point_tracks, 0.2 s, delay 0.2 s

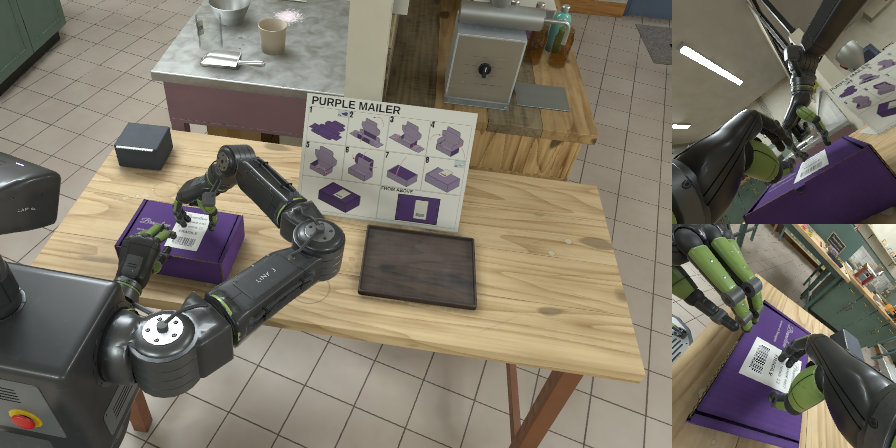R -315 -3 1342, -4 71 70, -96 -22 17, 47, tips 15 16 124, 25 79 126, 6 78 126, -10 40 66, -21 39 59. L -360 41 1254, 19 -25 95, -16 94 29, 17, tips 15 -31 124, 24 -63 125, 6 -62 125, -10 -40 66, -21 -39 59. Base. Camera 1051, 5 -71 -70
0: (190.2, 181.8, 1.258)
1: (210.9, 225.0, 1.336)
2: (183.7, 218.7, 1.348)
3: (0.015, 0.016, 0.124)
4: (0.025, 0.079, 0.126)
5: (0.006, 0.078, 0.126)
6: (-0.010, 0.040, 0.066)
7: (-0.021, 0.039, 0.059)
10: (138.1, 259.6, 1.140)
11: (165.9, 250.0, 1.259)
12: (167.3, 233.9, 1.249)
13: (0.015, -0.031, 0.124)
14: (0.024, -0.063, 0.125)
15: (0.006, -0.062, 0.125)
16: (-0.010, -0.040, 0.066)
17: (-0.021, -0.039, 0.059)
base: (0.000, 0.000, 0.000)

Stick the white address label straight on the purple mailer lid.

0: (184.0, 195.1, 1.232)
1: (205.3, 238.3, 1.311)
2: (178.0, 231.8, 1.322)
4: (0.024, 0.078, 0.125)
5: (0.006, 0.078, 0.125)
6: (-0.010, 0.040, 0.067)
7: (-0.021, 0.040, 0.059)
10: (137.8, 259.2, 1.138)
11: (165.8, 249.6, 1.257)
12: (167.1, 233.5, 1.246)
13: (0.015, -0.031, 0.125)
14: (0.024, -0.064, 0.125)
